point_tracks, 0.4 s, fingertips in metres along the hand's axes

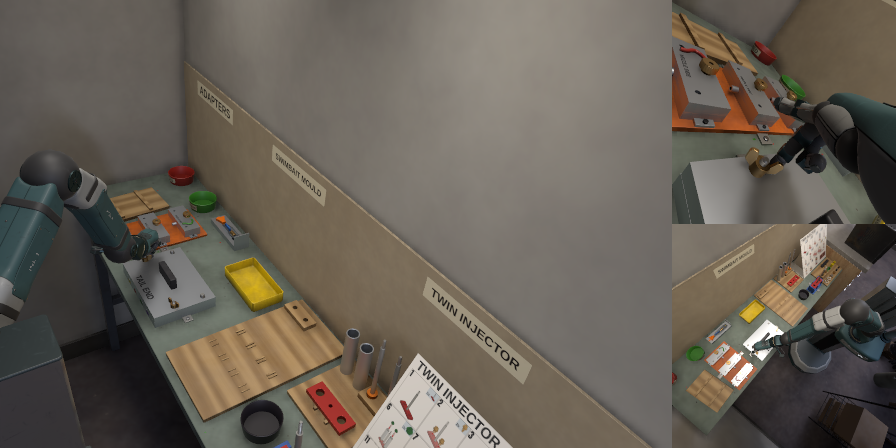R -535 93 1550, -11 60 79, 26 -75 61, 0, tips 52 87 90, 16 54 126, 6 44 75. Base. Camera 1069, 12 -82 -57
0: (141.6, 230.8, 1.455)
1: (147.2, 258.1, 1.544)
2: (150.5, 252.6, 1.556)
3 thumb: (0.052, 0.087, 0.090)
4 index: (0.016, 0.054, 0.126)
5 middle: (0.006, 0.044, 0.075)
base: (0.000, 0.000, 0.000)

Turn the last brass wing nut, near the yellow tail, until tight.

0: (139.0, 234.7, 1.440)
1: (144.7, 262.1, 1.529)
2: (148.0, 256.5, 1.541)
3 thumb: (0.031, 0.045, 0.079)
4 index: (0.014, 0.042, 0.122)
